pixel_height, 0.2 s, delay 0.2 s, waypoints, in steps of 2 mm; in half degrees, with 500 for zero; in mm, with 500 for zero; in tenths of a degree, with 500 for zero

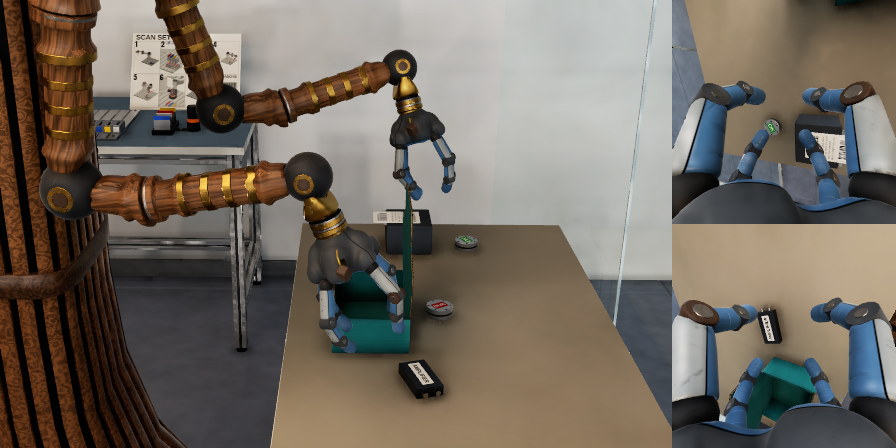R 61 748 1415, 37 93 -5, -70 32 65, 102, tips 0 -61 179, 61 0 179, 0 61 179, -61 0 179. L 220 708 2006, 27 93 -25, -77 5 -63, 76, tips 0 48 179, 48 0 179, 0 -48 179, -47 0 179. Base. Camera 1702, 0 37 93, 100 0 0

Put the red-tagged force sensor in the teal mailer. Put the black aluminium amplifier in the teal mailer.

R393324475504490519500i500500500m500500500r500500500 L442201489501499518501i500500500m500500500r500500500 B500500500
